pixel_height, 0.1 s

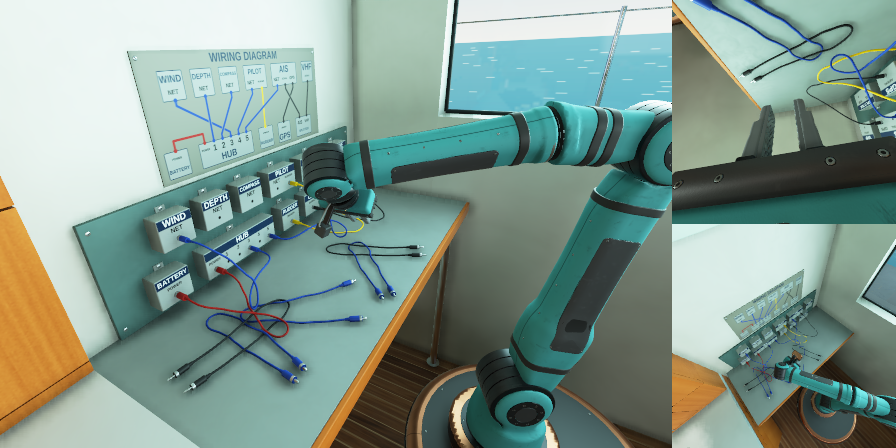R 43 346 740, 30 71 64, -91 0 42, 24. Camera 531, -2 44 90, 100 4 0

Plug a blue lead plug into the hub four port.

R343237140500533500500
